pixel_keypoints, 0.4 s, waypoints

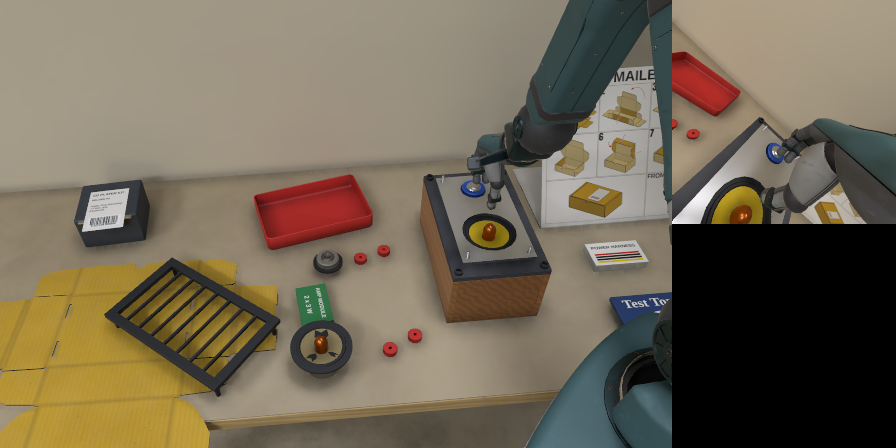R 255 -59 996, 3 71 70, -8 -70 71, 48, tips 15 15 124, 23 78 125, 6 78 125. Base. Camera 839, -3 -72 -69

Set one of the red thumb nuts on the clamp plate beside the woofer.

R661358493656468491644426495t500500500i500500500m500501500 B500500500
